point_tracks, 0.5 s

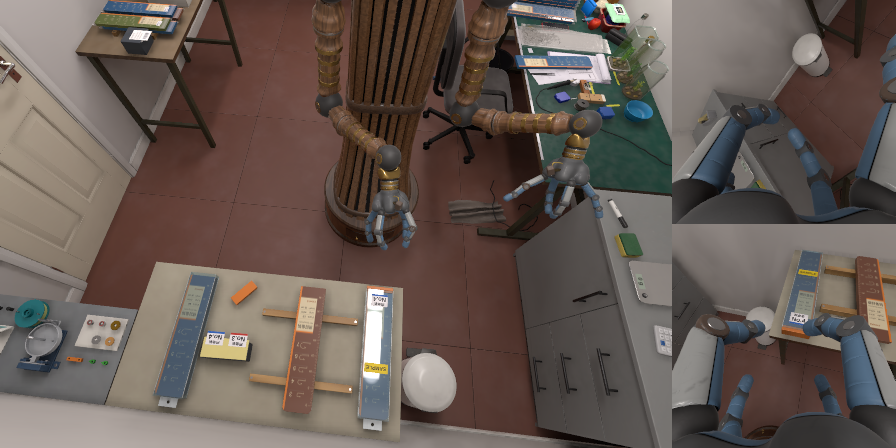R 193 58 1143, 8 97 24, -76 -9 65, 120, tips 0 -50 179, 50 0 179, 0 90 179, -90 0 179. L 723 -44 1114, -11 91 39, -97 -19 17, 195, tips 0 147 156, 22 0 179, 0 -139 162, -22 0 179. Base. Camera 1262, 0 -43 -90
0: (389.6, 205.7, 1.115)
1: (409.5, 242.6, 1.098)
2: (374.2, 237.5, 1.188)
3: (0.000, -0.050, 0.179)
4: (0.050, 0.000, 0.179)
5: (0.000, 0.090, 0.179)
6: (-0.090, 0.000, 0.179)
10: (564.1, 175.2, 1.067)
11: (516.5, 204.3, 1.132)
12: (586.0, 215.8, 1.095)
13: (0.000, 0.147, 0.156)
14: (0.022, 0.000, 0.179)
15: (0.000, -0.139, 0.162)
16: (-0.022, 0.000, 0.179)
base: (0.000, 0.000, 0.000)

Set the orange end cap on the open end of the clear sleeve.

0: (389.3, 205.7, 1.115)
1: (409.2, 242.6, 1.098)
2: (373.9, 237.5, 1.189)
5: (0.000, 0.089, 0.179)
6: (-0.089, 0.000, 0.179)
10: (563.8, 175.1, 1.066)
11: (516.3, 204.3, 1.132)
12: (585.8, 215.7, 1.094)
15: (0.000, -0.138, 0.162)
16: (-0.023, 0.000, 0.179)
base: (0.001, -0.108, 0.072)
